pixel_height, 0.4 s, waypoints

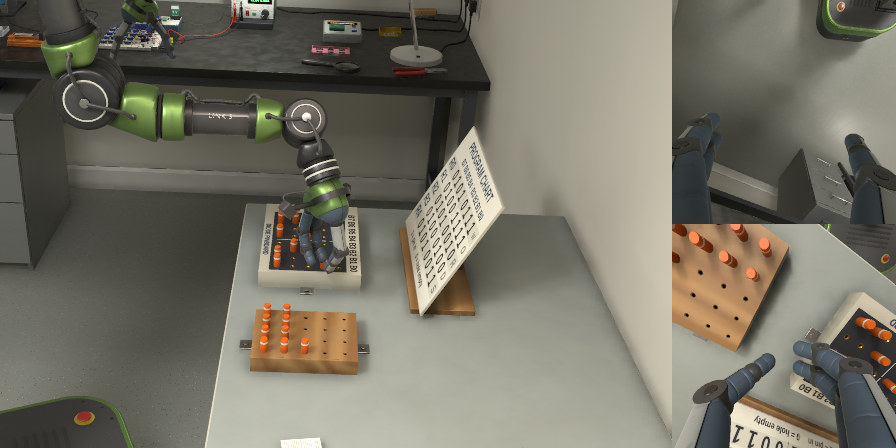R 18 801 1360, 0 100 0, -59 0 81, 18, tips 0 -18 145, 12 18 147, -12 16 147. L -454 756 2269, 0 100 0, -91 0 -41, 126, tips 0 75 145, 12 -74 147, -12 -74 147. Base. Camera 895, 2 47 88, 100 -5 0

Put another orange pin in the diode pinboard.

R309317083500500500499t500499500i500500500m500501500 L141053138500500500500 B500500500
